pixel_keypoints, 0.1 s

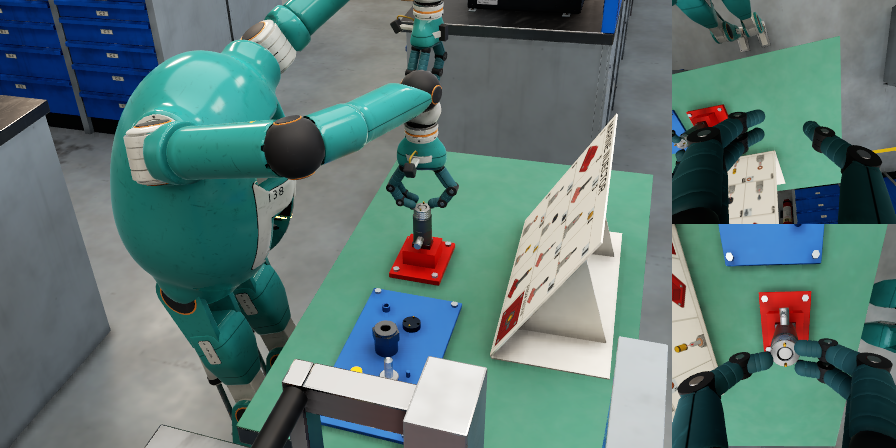R 163 -33 1493, 8 84 54, -94 -11 31, 20, tips 0 -19 129, 12 18 131, -12 18 131. L 194 -293 1655, 7 83 55, 57 -49 66, 42, tips 0 30 146, 12 -29 147, -12 -30 147. Base. Camera 1849, -7 -83 -56

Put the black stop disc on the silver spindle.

R583385490600473488569468492t500490501i500510500m500510500 L591207500t500500500i500500500m500500500 B500500500
